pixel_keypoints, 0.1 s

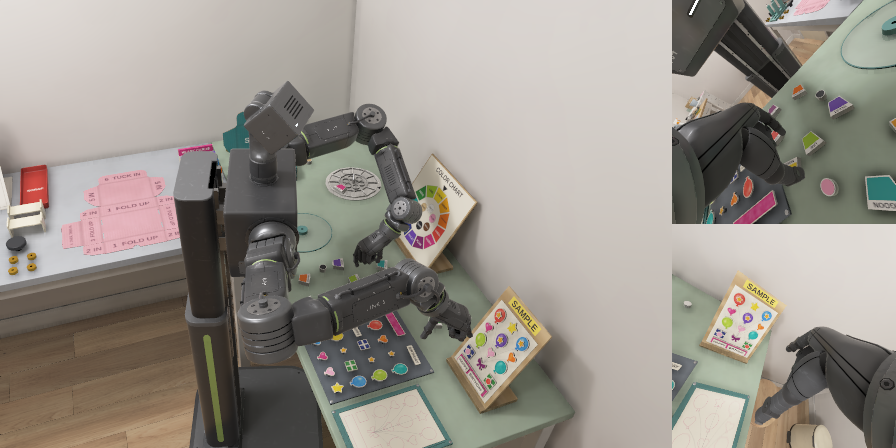R 235 232 1249, -5 77 64, 100 -1 9, 60, tips 13 -11 103, 13 88 104, 5 36 62, -9 33 56, -18 33 50. L 92 110 1729, -4 79 61, 95 -17 28, 33, tips 12 -8 104, 13 -71 105, 5 -36 62, -9 -34 55, -19 -34 49. Base. Camera 1265, 5 -77 -64

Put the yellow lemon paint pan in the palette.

R620604500592664500627662500t500500500i500501500m501500501r500500500l500500500 L534540489539584489524586494t500500500i500500500m500500500r500500500l500500500 B500500500
